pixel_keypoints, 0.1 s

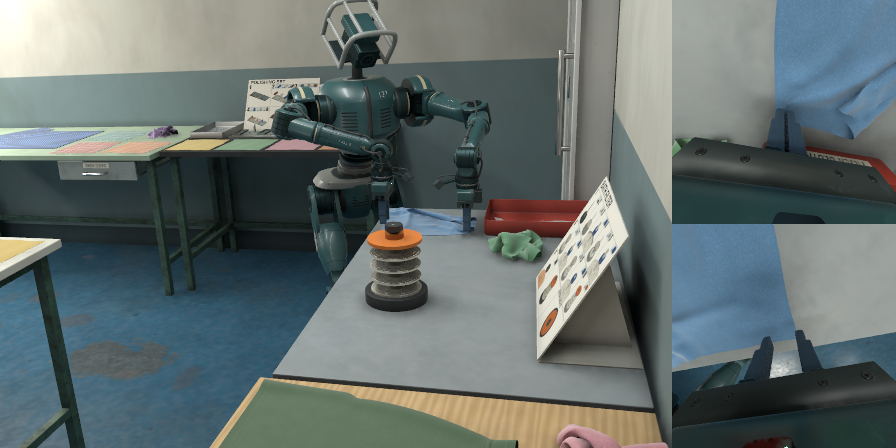R 147 -19 2175, 6 95 32, -26 32 -91, 32. L 390 7 2131, 6 95 30, 28 -31 91, 2. Base. Camera 712, -6 -95 -31

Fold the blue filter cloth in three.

R545434498549487498545495498 L629444500629499502628505498 B500500500
